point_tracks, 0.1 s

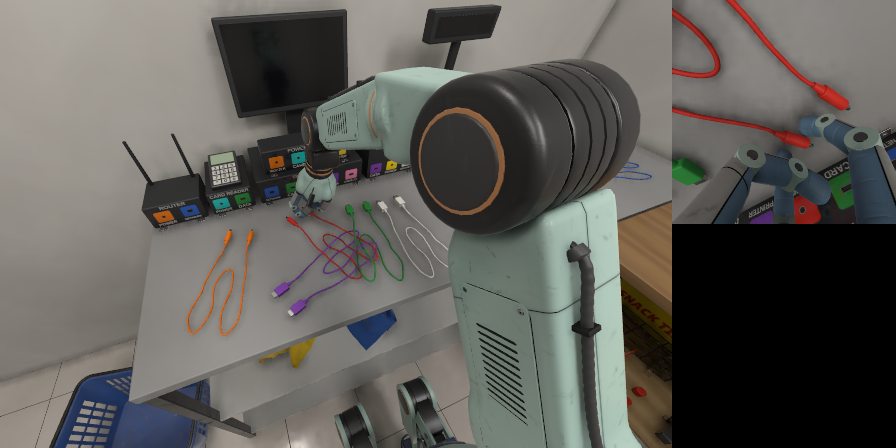R -62 -32 681, -17 56 81, -74 -61 27, 36, tips 0 28 102, 21 12 147, -22 12 147. Base. Head -21 47. Camera 490, 0 -68 -73
0: (316.3, 178.5, 0.584)
1: (319.1, 217.1, 0.674)
2: (303.7, 204.3, 0.689)
3: (0.000, 0.028, 0.102)
4: (0.021, 0.012, 0.147)
5: (-0.022, 0.012, 0.147)
base: (0.000, 0.000, 0.000)
head: (-0.360, 0.820)

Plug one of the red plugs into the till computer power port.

0: (316.3, 178.5, 0.584)
1: (318.6, 216.8, 0.674)
2: (304.1, 204.7, 0.688)
4: (0.016, 0.009, 0.147)
5: (-0.016, 0.009, 0.147)
